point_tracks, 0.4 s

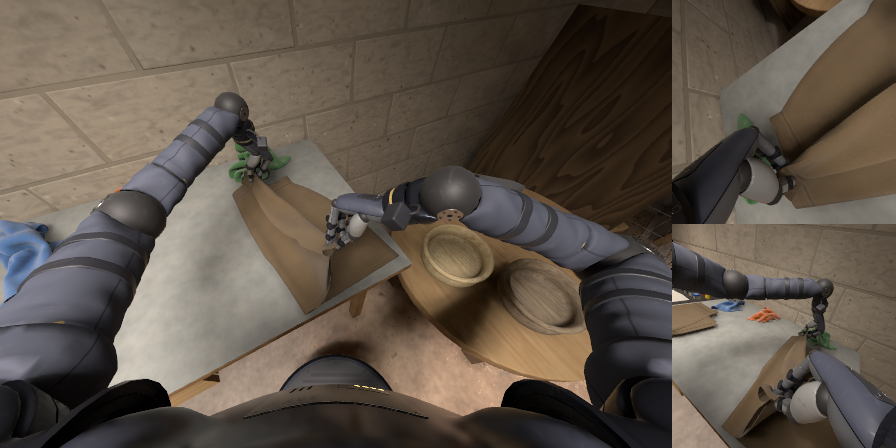R -4 34 441, -39 71 58, -68 -65 33, 0, tips 12 38 125, 21 51 126, 4 53 127, -12 47 121, -28 49 109. L -256 -145 706, -43 71 55, -56 27 -78, 1, tips 15 -34 125, 21 -50 126, 6 -51 125, -13 -47 122, -28 -88 110. Base. Head 0 53. Camera 1363, 0 -61 -80
0: (361.1, 191.7, 0.371)
1: (336.5, 243.5, 0.438)
2: (329.6, 236.6, 0.444)
3: (0.012, 0.038, 0.125)
4: (0.021, 0.051, 0.126)
5: (0.004, 0.053, 0.127)
6: (-0.012, 0.047, 0.121)
7: (-0.028, 0.049, 0.109)
10: (263.5, 142.3, 0.639)
11: (250.9, 177.5, 0.697)
12: (256.6, 176.7, 0.714)
13: (0.015, -0.034, 0.125)
14: (0.021, -0.050, 0.126)
15: (0.006, -0.051, 0.125)
16: (-0.013, -0.047, 0.122)
17: (-0.028, -0.088, 0.110)
base: (0.000, 0.000, 0.000)
head: (0.000, 0.919)

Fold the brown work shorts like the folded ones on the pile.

0: (381.3, 199.3, 0.422)
1: (353.4, 245.4, 0.482)
2: (347.7, 238.7, 0.490)
3: (0.019, 0.073, 0.107)
4: (0.019, 0.030, 0.116)
5: (0.005, 0.041, 0.120)
6: (-0.013, 0.048, 0.121)
7: (-0.028, 0.050, 0.109)
10: (270.2, 145.5, 0.657)
11: (256.1, 179.0, 0.713)
12: (261.1, 178.5, 0.729)
13: (0.019, -0.069, 0.108)
14: (0.019, -0.029, 0.115)
15: (0.005, -0.043, 0.121)
16: (-0.013, -0.048, 0.122)
17: (-0.028, -0.089, 0.110)
head: (-0.001, 0.919)
